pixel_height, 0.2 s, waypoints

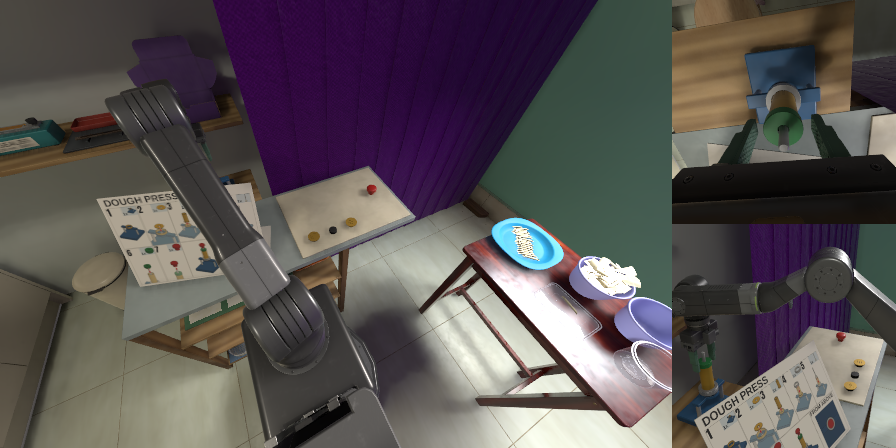R -513 511 711, 0 100 0, 92 0 39, 63. Base. Camera 715, 0 79 62, 100 0 0

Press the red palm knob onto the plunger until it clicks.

R198158203500500500500 B500500500
